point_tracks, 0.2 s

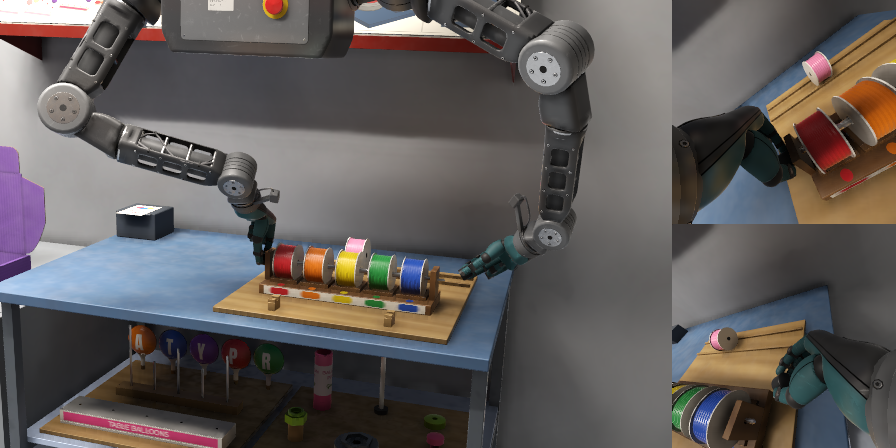R 278 98 1659, -84 51 19, 26 7 96, 17, tips 15 31 124, 24 63 125, 5 64 125, -10 43 56. L -161 71 1733, -3 97 22, -29 21 -93, 10, tips 15 -28 124, 16 -62 125, 7 -45 63, -10 -43 55. Base. Camera 544, 3 -97 -23
0: (517.3, 240.8, 1.636)
1: (466.2, 269.6, 1.641)
2: (467.9, 269.9, 1.677)
3: (0.015, 0.031, 0.124)
4: (0.024, 0.063, 0.125)
5: (0.005, 0.064, 0.125)
6: (-0.010, 0.043, 0.056)
10: (262.4, 201.8, 1.706)
11: (259.2, 257.0, 1.718)
12: (264.4, 253.6, 1.747)
13: (0.015, -0.028, 0.124)
14: (0.016, -0.062, 0.125)
15: (0.007, -0.045, 0.063)
16: (-0.010, -0.043, 0.055)
base: (0.000, 0.000, 0.000)

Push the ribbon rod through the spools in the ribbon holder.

0: (521.8, 250.9, 1.624)
1: (466.6, 271.7, 1.637)
2: (467.8, 272.6, 1.659)
3: (0.016, 0.045, 0.120)
4: (0.023, 0.057, 0.123)
5: (0.005, 0.057, 0.123)
6: (-0.010, 0.042, 0.056)
10: (262.2, 202.2, 1.705)
11: (259.9, 256.8, 1.723)
12: (263.3, 254.6, 1.742)
13: (0.019, -0.061, 0.111)
14: (0.021, -0.030, 0.110)
16: (-0.010, -0.042, 0.056)
